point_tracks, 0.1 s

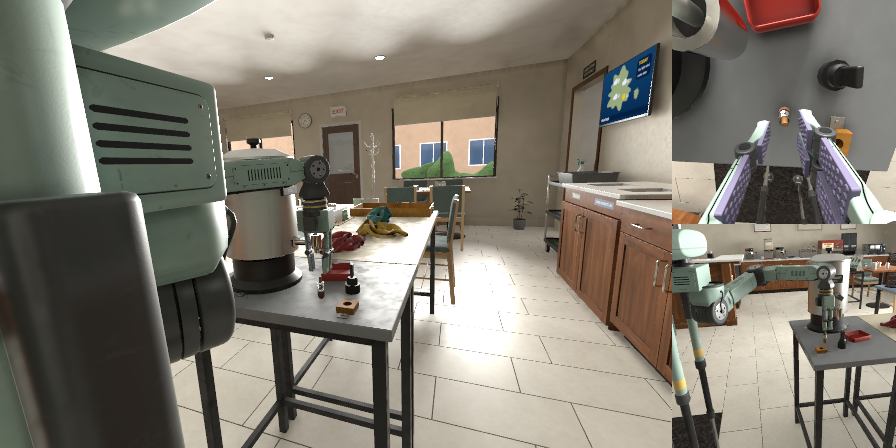R -44 106 802, 6 98 20, 95 0 -31, 30. Base. Camera 338, -5 -98 -18
0: (314.9, 218.4, 0.778)
1: (309.5, 262.9, 0.809)
2: (327.2, 263.7, 0.794)
base: (0.000, 0.000, 0.000)

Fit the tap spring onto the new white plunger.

0: (315.5, 221.0, 0.780)
1: (309.7, 265.5, 0.810)
2: (327.4, 266.4, 0.794)
